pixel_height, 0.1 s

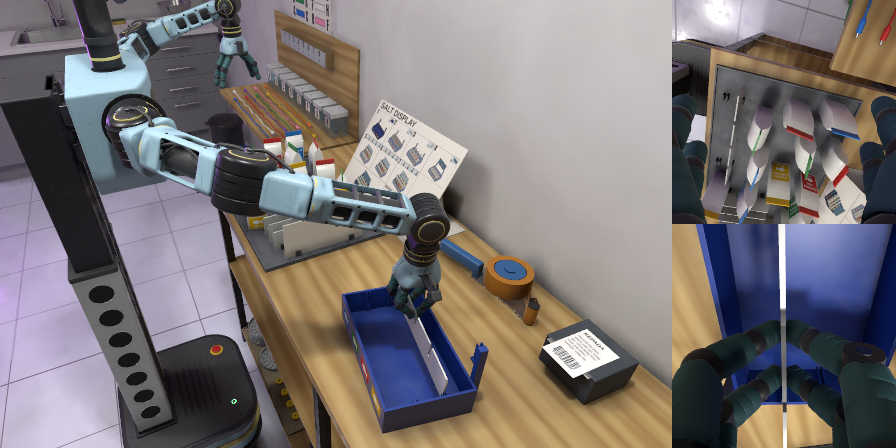R 143 650 644, -2 100 8, -97 0 -23, 0, tips 19 -6 130, 19 6 131, -19 6 130, -19 -6 130. L -326 457 1485, 0 100 0, 76 0 64, 112, tips 19 66 131, 19 -66 131, -19 -66 131, -19 66 131. Base. Camera 768, -1 57 82, 100 1 0

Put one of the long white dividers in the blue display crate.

R410299132488500498500t500523485i500464473m500468475r500534474 Li500500500 B500500500
